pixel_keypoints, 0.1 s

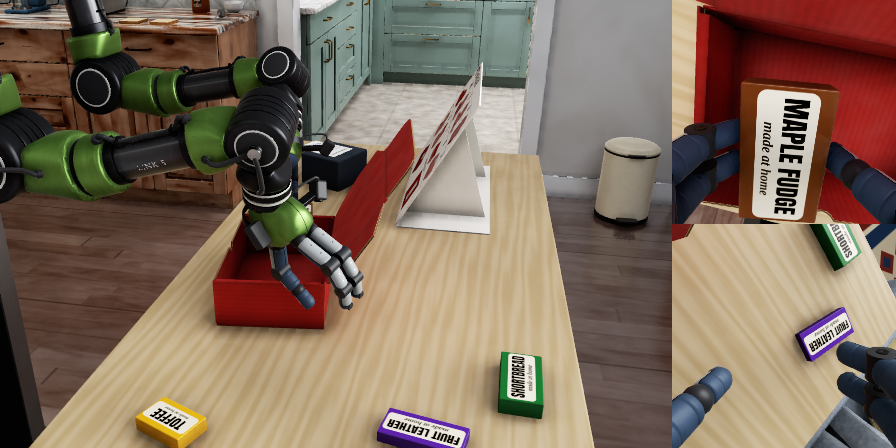R -13 90 895, 51 83 24, 63 -16 -76, 71, tips 0 -44 146, 12 43 147, -12 44 147. L -87 -22 1228, 0 91 41, 3 41 -91, 50, tips 0 33 145, 12 -34 146, -12 -34 146. Base. Camera 600, 0 -91 -41

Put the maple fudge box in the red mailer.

R440488500467608502513600498t500500500i500500500m500500500 L449388494448498498452478488t500492499i500507499m500507499 B500500500
